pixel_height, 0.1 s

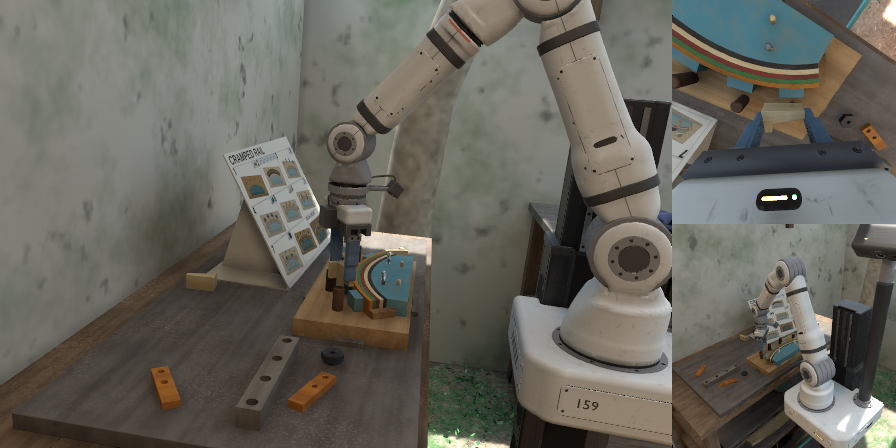R 36 330 971, 1 100 0, 37 0 -93, 55. Base. Camera 457, 2 25 97, 100 -7 0

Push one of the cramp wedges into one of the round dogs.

R341269123500500500490
